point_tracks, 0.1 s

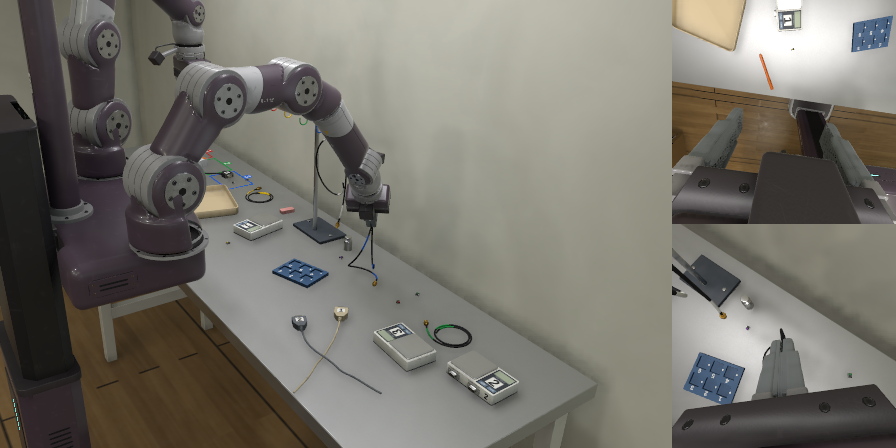R 84 -10 1574, 12 49 86, 98 5 -17, 1. L -343 -274 1600, -3 91 42, 55 37 -75, 94. Base. Camera 819, 3 -90 -43
0: (366.4, 191.7, 1.470)
1: (366.0, 218.4, 1.576)
2: (375.0, 218.9, 1.572)
10: (188.9, 57.7, 1.549)
11: (201.3, 114.3, 1.557)
12: (182.8, 102.7, 1.643)
base: (0.000, 0.000, 0.000)

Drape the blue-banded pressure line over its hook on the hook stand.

0: (370.3, 171.6, 1.436)
1: (368.5, 201.2, 1.540)
2: (377.2, 200.9, 1.538)
10: (188.8, 57.7, 1.549)
11: (201.3, 114.3, 1.557)
12: (182.8, 102.7, 1.643)
